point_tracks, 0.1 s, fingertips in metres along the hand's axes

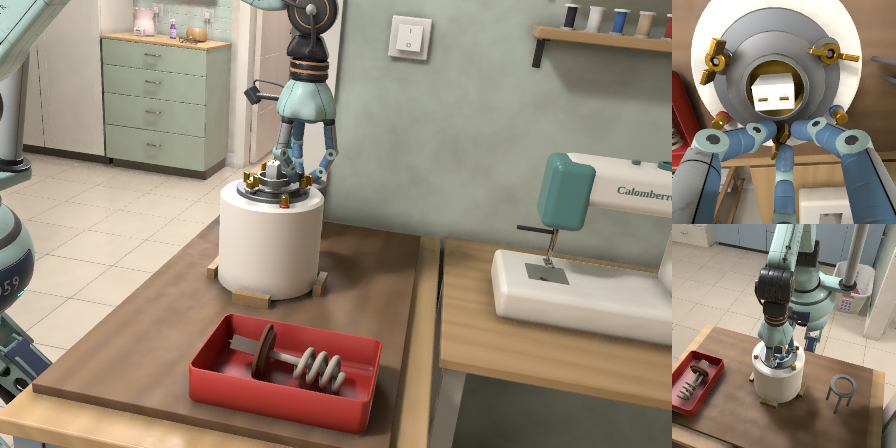R -55 -83 984, -9 93 35, 69 -20 69, 17, tips 0 -17 146, 14 8 146, -14 9 147. Base. Camera 494, 10 -93 -36
0: (306.3, 97.6, 0.942)
1: (292.3, 173.6, 0.971)
2: (309.1, 170.5, 0.997)
3 thumb: (0.000, -0.017, 0.146)
4 index: (0.014, 0.008, 0.146)
5 middle: (-0.014, 0.009, 0.147)
base: (0.000, 0.000, 0.000)

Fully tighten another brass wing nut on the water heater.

0: (308.2, 98.4, 0.943)
1: (291.9, 173.1, 0.977)
2: (313.1, 172.2, 0.993)
3 thumb: (0.000, -0.017, 0.147)
5 middle: (-0.014, 0.008, 0.147)
